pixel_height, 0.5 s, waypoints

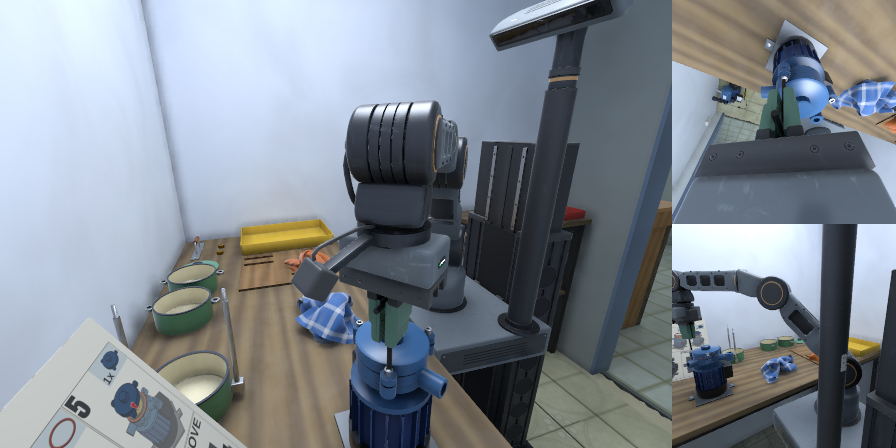R 53 202 275, 0 100 0, -81 0 59, 5. Base. Camera 445, -1 30 95, 100 2 0

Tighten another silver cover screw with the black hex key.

R389325243500373500497 B500500500
